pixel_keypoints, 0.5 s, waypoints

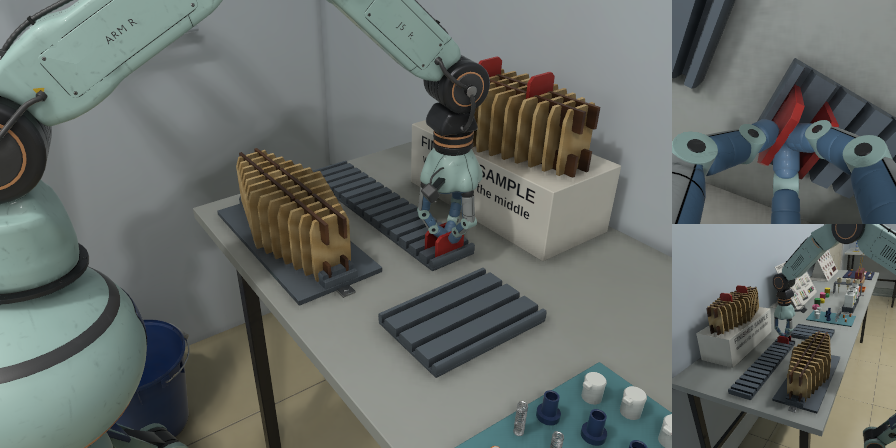R 185 12 981, 6 86 51, -51 -42 75, 3, tips 0 -12 146, 7 5 145, -5 5 146. Base. Camera 579, -5 -86 -52

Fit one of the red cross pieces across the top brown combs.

R608373481612482477598469487t500522487i477486481m523485481
